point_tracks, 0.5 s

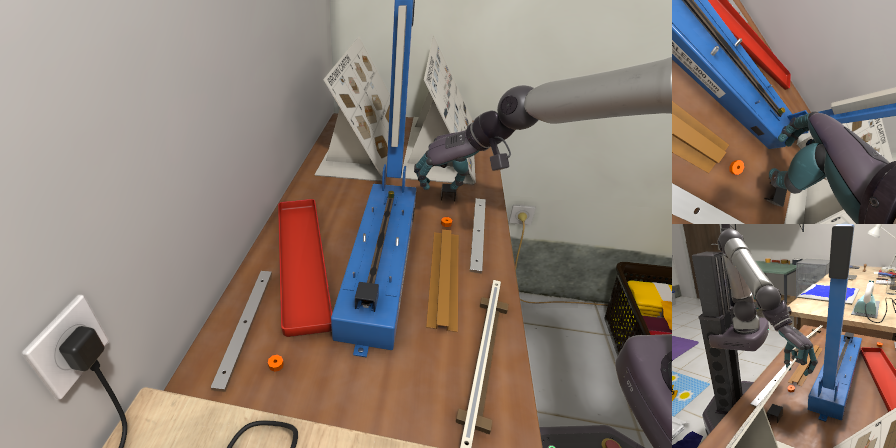R 230 -90 938, 7 58 81, -98 -12 17, 44, tips 15 17 124, 23 76 125, 7 76 125, -10 41 66, -21 39 59. Base. Camera 596, -4 -81 -59
0: (446.9, 142.6, 0.840)
1: (454.2, 183.9, 0.932)
2: (424.6, 180.9, 0.943)
3: (0.015, 0.017, 0.124)
4: (0.023, 0.076, 0.125)
5: (0.007, 0.076, 0.125)
6: (-0.010, 0.041, 0.066)
7: (-0.021, 0.039, 0.059)
base: (0.000, 0.000, 0.000)

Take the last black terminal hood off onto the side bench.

0: (423.2, 158.5, 0.741)
1: (433.6, 209.5, 0.822)
2: (400.3, 205.6, 0.834)
